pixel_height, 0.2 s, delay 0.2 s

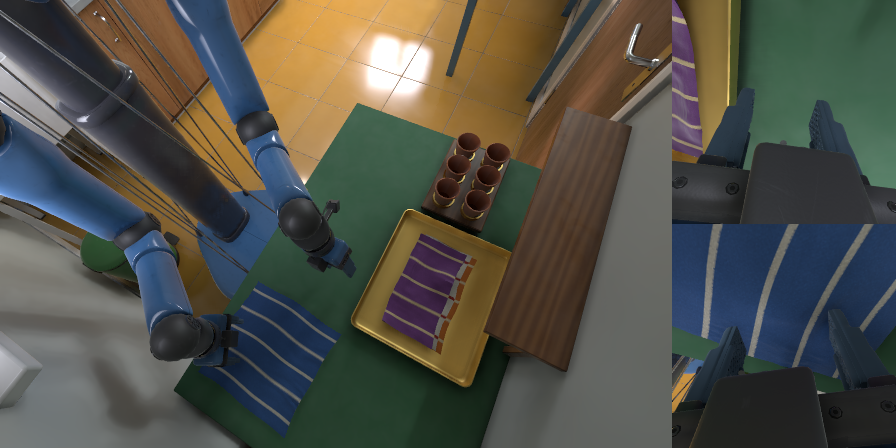R -298 760 24, 7 100 1, 2 1 -100, 74. L -47 726 189, 26 95 -15, -84 30 46, 50. Base. Camera 796, -7 92 38, 100 8 0

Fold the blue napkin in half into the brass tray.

R237349038500469500489 L327276063504501505500 B500500500
